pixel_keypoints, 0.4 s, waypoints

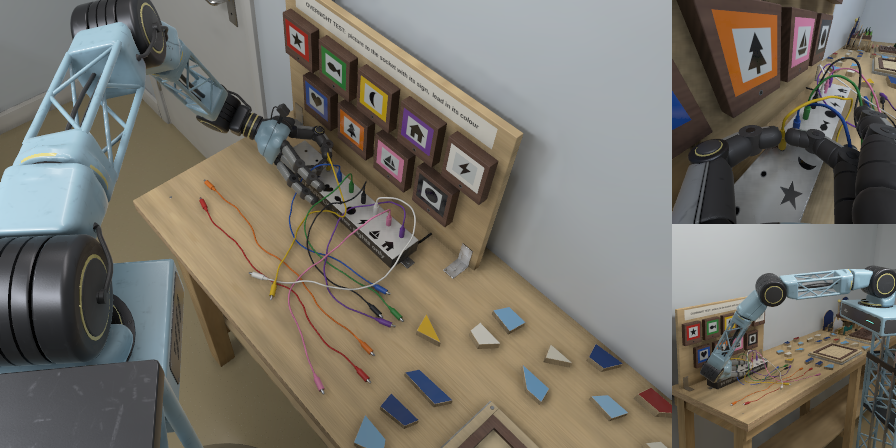R -19 -147 1462, 91 41 7, -31 77 -56, 3, tips 0 -15 159, 30 99 175, 0 11 161, -30 98 175. Base. Camera 1156, 0 -60 -80

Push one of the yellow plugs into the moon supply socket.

R444376504491405502489412505t500522484i500496502m500469475r500497501 B500500500
